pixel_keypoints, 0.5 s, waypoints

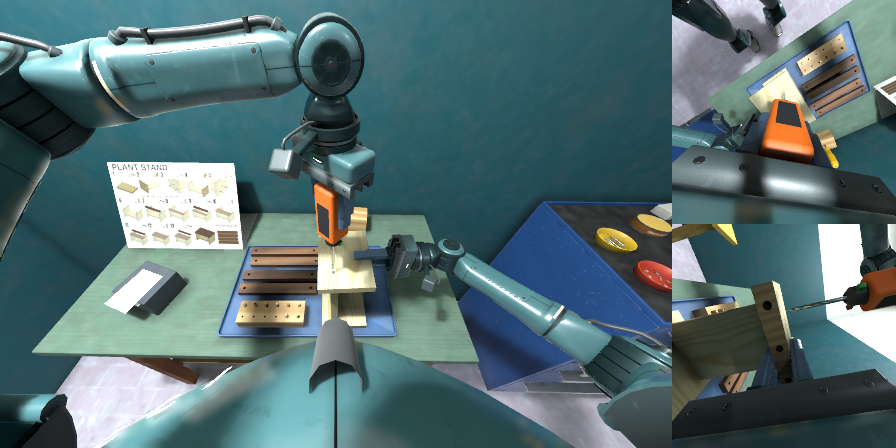R 53 82 521, -100 4 -2, -2 -70 -71, 18. L -5 -17 367, 1 70 71, -71 -50 50, 42. Base. Head 0 45. Camera 643, 0 -71 -71

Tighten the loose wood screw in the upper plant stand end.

R573548501521556493522548517 L493298573485406547505423565 B500500500
